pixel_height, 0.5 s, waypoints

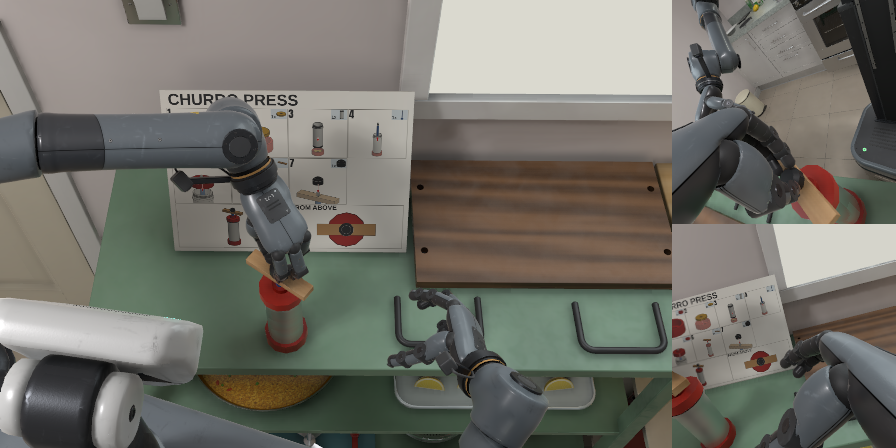R 110 1021 493, -70 65 29, 39 1 92, 88, tips 17 -5 123, 28 99 125, 6 99 125, -13 40 66. L -83 986 581, 0 100 1, -61 0 79, 14, tips 17 -33 123, 25 -63 124, 6 -64 124, -13 -41 60. Base. Camera 1223, 0 84 55, 100 0 0

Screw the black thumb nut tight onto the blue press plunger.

R409328202500500500501t500500500i500500500m500500500r500500499 L277262237500594501486t500496499i500502500m500502500r500500500 B500500500
